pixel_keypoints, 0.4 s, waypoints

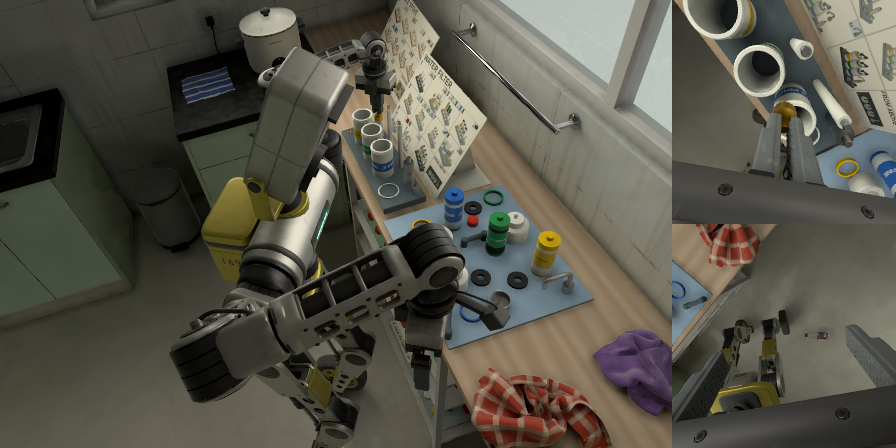R 135 176 742, 12 67 73, -26 74 -63, 110. L 127 -350 1544, 13 67 73, 87 28 -40, 8. Base. Camera 1158, -12 -67 -74

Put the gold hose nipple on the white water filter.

R592610500 L515258570522307569515309564 B500500500
